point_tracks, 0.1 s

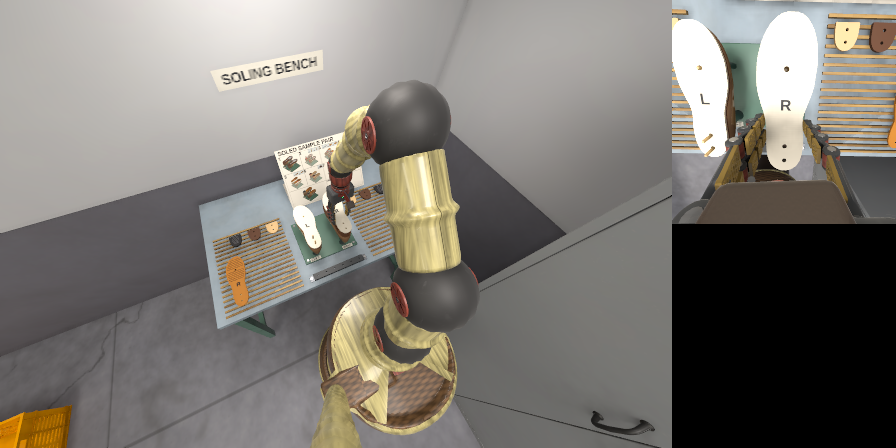R 15 -37 936, 0 53 85, 89 -39 25, 57. Base. Camera 956, 0 -53 -85
0: (339.1, 195.8, 0.834)
1: (330.5, 217.6, 0.926)
2: (346.7, 210.5, 0.945)
base: (0.000, 0.000, 0.000)

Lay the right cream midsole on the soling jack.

0: (338.9, 197.3, 0.843)
1: (330.9, 218.4, 0.936)
2: (345.8, 211.9, 0.954)
